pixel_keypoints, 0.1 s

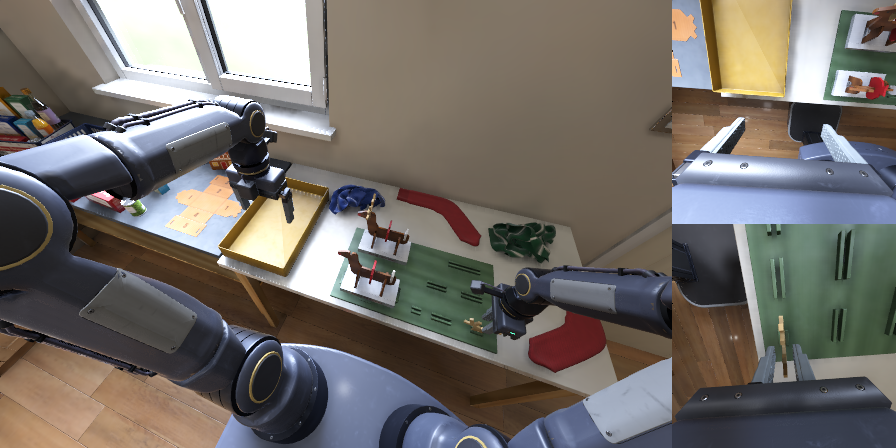R 400 263 650, 0 64 77, 34 -73 60, 24. L -163 -32 586, 0 64 77, 94 27 -22, 110. Base. Camera 746, 0 -64 -77

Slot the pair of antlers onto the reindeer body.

R669627533646661533645642525 L418418500 B500500500
